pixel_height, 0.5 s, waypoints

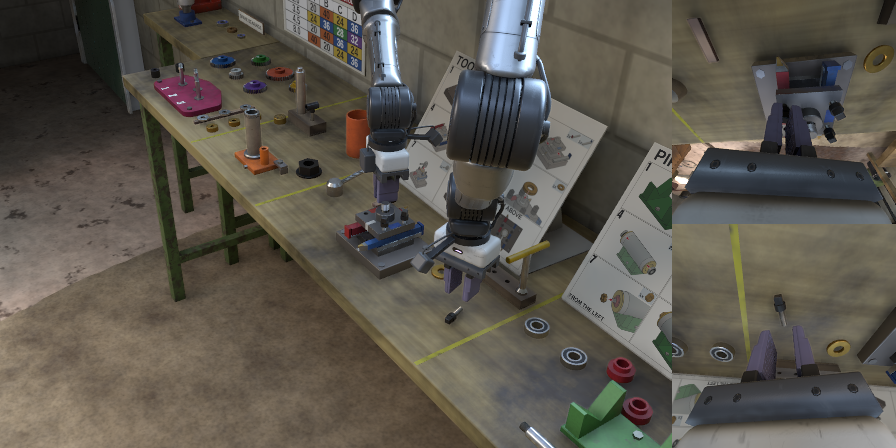R 203 760 970, 0 100 0, -76 0 65, 24. L 88 715 1196, 0 100 0, 27 0 -96, 9. Base. Camera 818, 0 55 84, 100 1 0

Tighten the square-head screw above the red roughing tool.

R461285057 L385192103500497500513 B500500500
